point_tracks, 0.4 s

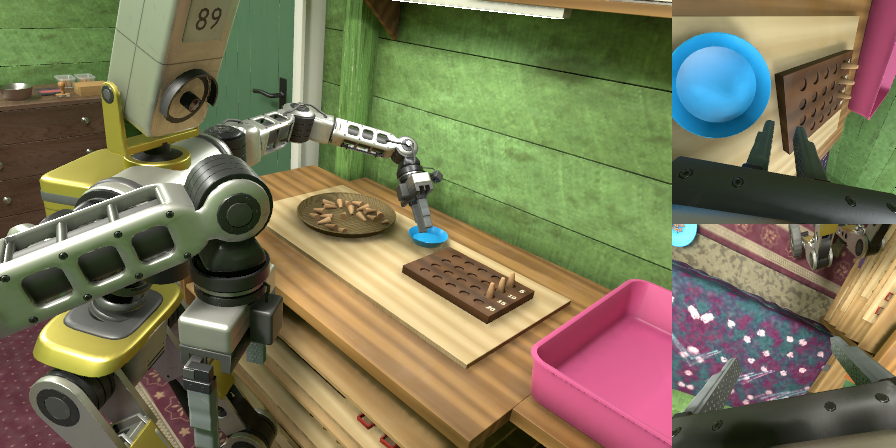R -102 166 523, -6 90 43, 23 -41 88, 110. L 221 4 1302, 22 94 -28, 22 -33 -92, 25. Base. Camera 636, 6 -90 -43
0: (229.9, 287.5, 0.471)
1: (203.6, 439.4, 0.465)
2: (256.7, 348.6, 0.580)
10: (411.4, 180.6, 1.336)
11: (427.3, 221.7, 1.282)
12: (420.6, 227.4, 1.323)
base: (0.000, 0.000, 0.000)

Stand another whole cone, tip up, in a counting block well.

0: (229.8, 287.5, 0.471)
1: (203.5, 439.3, 0.465)
2: (256.7, 348.5, 0.580)
10: (399.6, 166.0, 1.385)
11: (412.7, 209.2, 1.358)
12: (398.0, 212.0, 1.385)
